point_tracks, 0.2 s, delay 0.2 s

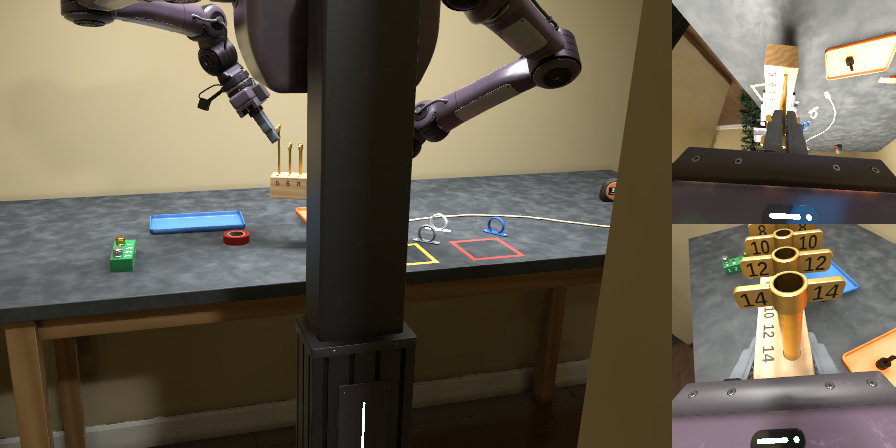R -31 -80 1564, -85 47 21, 7 -30 95, 50. L -139 -195 1544, 56 80 22, 7 -30 95, 4. Base. Camera 543, 2 -95 -31
0: (367.4, 161.3, 1.539)
1: (320.0, 191.5, 1.531)
2: (322.8, 183.8, 1.597)
10: (240.9, 90.0, 1.518)
11: (273.5, 134.4, 1.556)
12: (271.9, 136.4, 1.533)
base: (0.000, 0.000, 0.000)

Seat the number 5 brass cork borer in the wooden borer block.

0: (367.7, 161.0, 1.538)
1: (320.3, 190.5, 1.535)
2: (322.7, 183.9, 1.592)
10: (240.8, 91.2, 1.519)
11: (273.3, 135.7, 1.554)
12: (271.9, 137.4, 1.535)
